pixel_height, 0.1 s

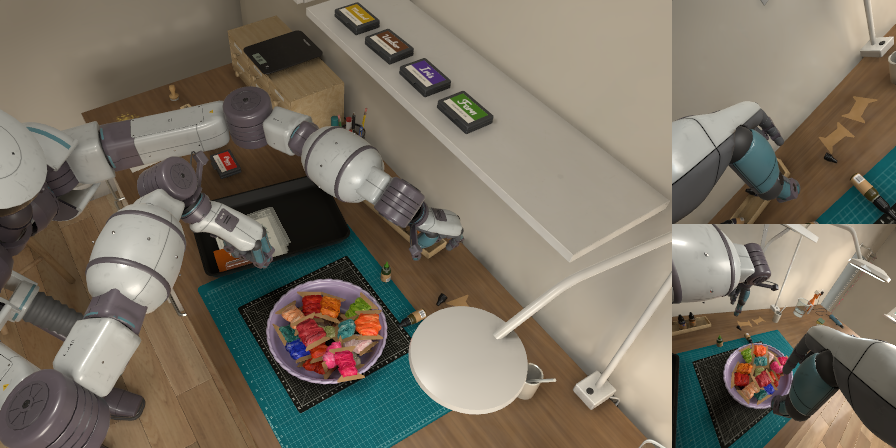R -180 1037 808, 7 99 13, 91 -1 -42, 26, tips 21 26 153, 22 90 155, 9 54 93. L 237 1184 942, -6 99 15, -94 0 -33, 43, tips 21 -14 154, 22 -102 155, 9 -54 93. Camera 1359, 0 76 65, 100 0 0

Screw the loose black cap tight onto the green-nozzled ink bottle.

R249255321500500500499t500500500i499500500m500500500 L436253165507523501487t500491500i500511500m500500500
